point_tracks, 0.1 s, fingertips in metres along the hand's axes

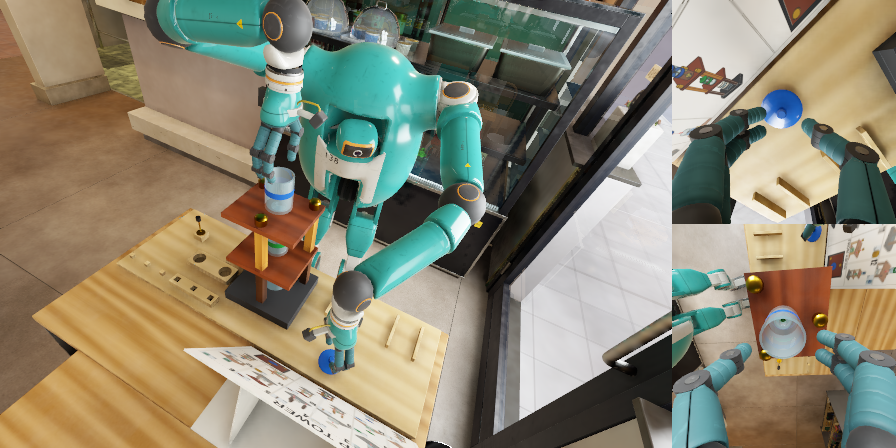R -110 -118 604, -17 72 67, -42 56 -71, 72, tips 0 -45 145, 12 44 147, -12 43 147. L -5 290 709, -15 73 67, -32 -67 66, 39, tips 0 28 146, 12 -27 147, -12 -27 147. Base. Camera 751, 15 -73 -67
0: (282.1, 101.7, 0.524)
1: (290.9, 153.1, 0.637)
2: (264.8, 173.0, 0.572)
3 thumb: (0.000, -0.045, 0.145)
4 index: (0.012, 0.044, 0.147)
5 middle: (-0.012, 0.043, 0.147)
10: (341.3, 323.0, 0.629)
11: (328.6, 338.4, 0.729)
12: (336.8, 362.7, 0.690)
13 thumb: (0.000, 0.028, 0.146)
14 index: (0.012, -0.027, 0.147)
15 middle: (-0.012, -0.027, 0.147)
base: (0.000, 0.000, 0.000)

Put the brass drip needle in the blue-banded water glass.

0: (279.8, 93.1, 0.518)
1: (286.1, 148.8, 0.622)
2: (266.2, 163.3, 0.573)
3 thumb: (0.000, -0.033, 0.145)
4 index: (0.012, 0.032, 0.147)
5 middle: (-0.012, 0.031, 0.147)
10: (341.3, 322.9, 0.629)
11: (328.7, 338.3, 0.729)
12: (336.8, 362.6, 0.690)
13 thumb: (0.000, 0.028, 0.145)
14 index: (0.012, -0.028, 0.147)
15 middle: (-0.012, -0.027, 0.146)
